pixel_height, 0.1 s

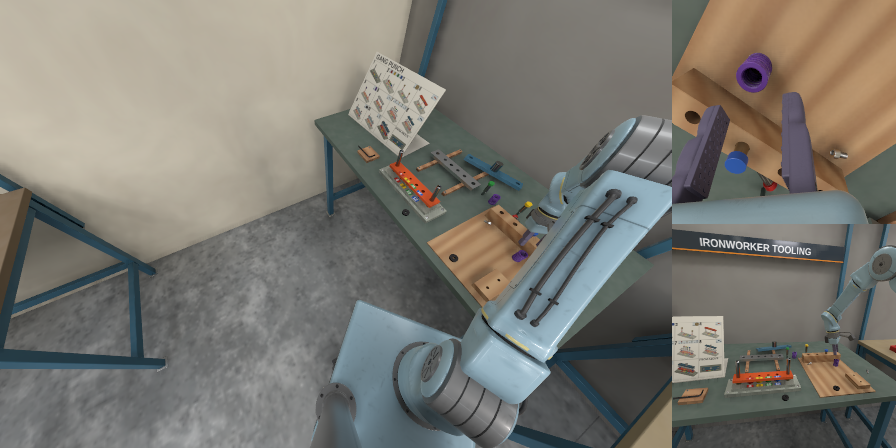R 583 609 331, -5 97 -25, -98 0 19, 41. Camera 700, 0 84 54, 100 0 0

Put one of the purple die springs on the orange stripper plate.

R526245076499503500500
